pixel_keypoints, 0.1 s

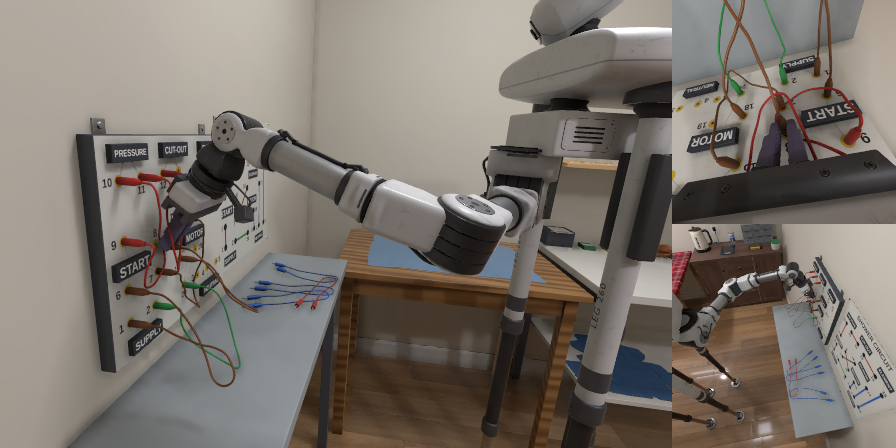R -287 29 641, -61 75 27, -14 22 -96, 10. Base. Camera 1247, 6 -97 -24

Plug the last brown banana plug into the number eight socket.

R364444501332521493326525509 B500500500
